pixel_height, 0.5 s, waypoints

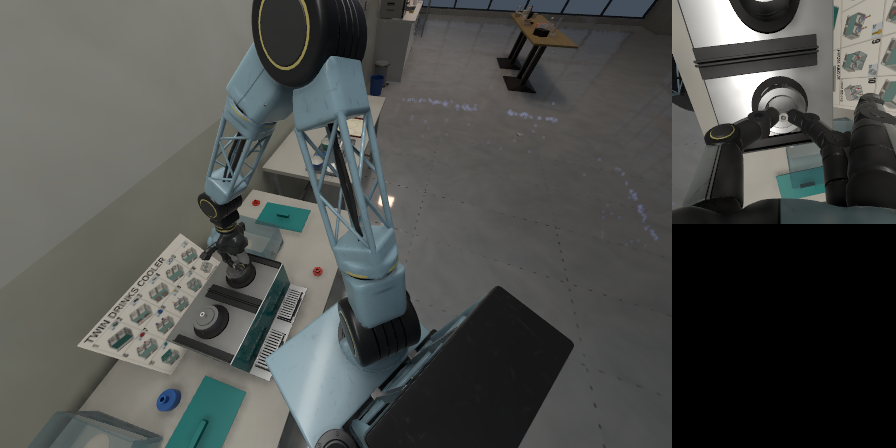R -356 713 395, -16 97 -15, -89 -7 46, 8, tips 0 -18 175, 30 105 172, 0 13 178, -30 101 173. Base. Camera 993, 0 78 63, 100 0 0

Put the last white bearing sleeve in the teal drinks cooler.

R233263279500500500506t500495500i500503499m500505500r500501499 B500500500
